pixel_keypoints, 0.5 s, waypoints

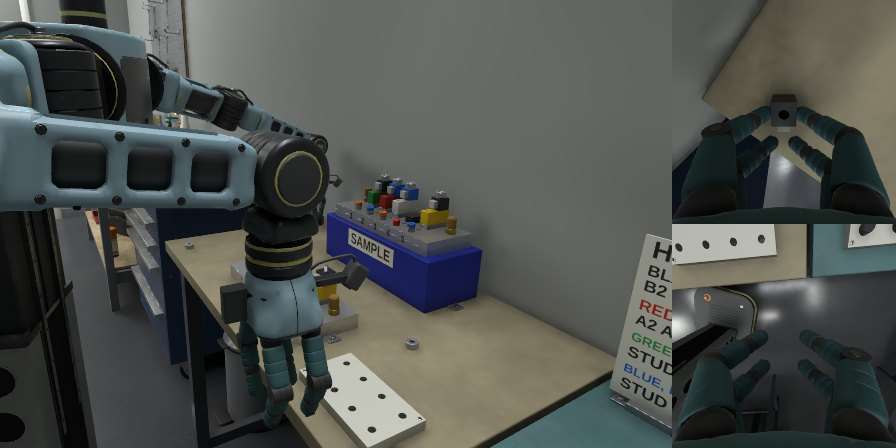R -54 167 455, -2 95 30, 47 28 -84, 32, tips 19 -24 131, 19 24 131, -19 24 131, -19 -24 131. L -73 -26 1446, -3 95 30, -26 28 -92, 22, tips 19 19 131, 19 -19 131, -19 -14 129, -19 13 129. Base. Camera 1288, 2 -95 -30

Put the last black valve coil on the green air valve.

R443584500437729496454771504t500500500i500500500m500500500r500500500 L473427467472487473474483464t500489497i500517494m500510496r500490496 B500500500
